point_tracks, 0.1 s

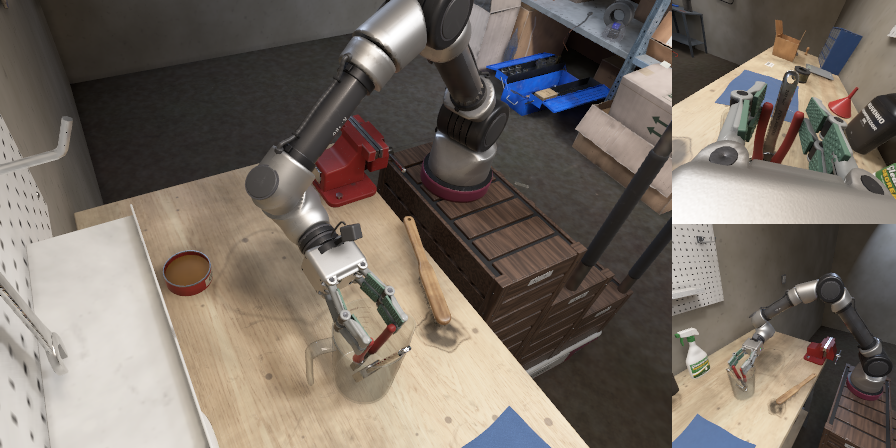R 59 151 708, 53 76 -37, -82 37 -43, 54. Camera 1681, 6 -69 -72
0: (331.6, 261.6, 0.753)
1: (395.1, 315.5, 0.724)
2: (355.1, 338.8, 0.692)

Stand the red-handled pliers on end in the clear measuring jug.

0: (331.6, 261.8, 0.753)
1: (397.7, 314.3, 0.727)
2: (352.2, 340.7, 0.690)
